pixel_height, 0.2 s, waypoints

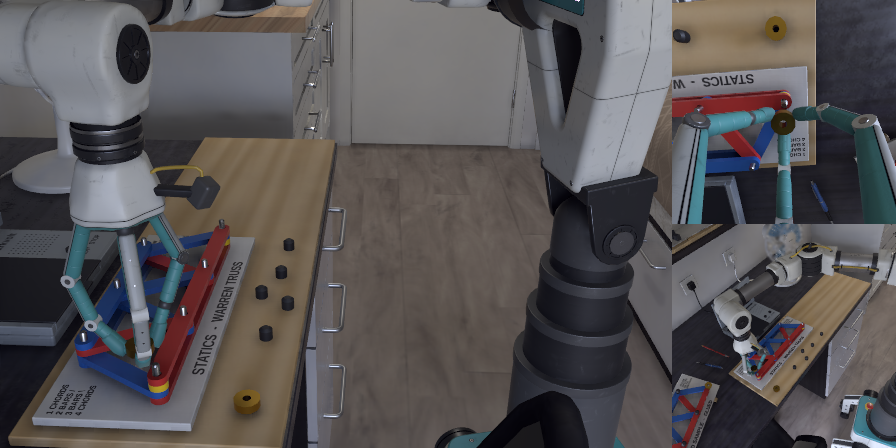R -196 424 588, 0 100 0, -61 0 -79, 22, tips 0 -18 199, 15 9 199, -15 9 199. Base. Camera 513, 0 44 90, 100 0 0

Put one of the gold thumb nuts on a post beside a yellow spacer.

R153351083500501500485t500511497i487491495m511491495 B500500500
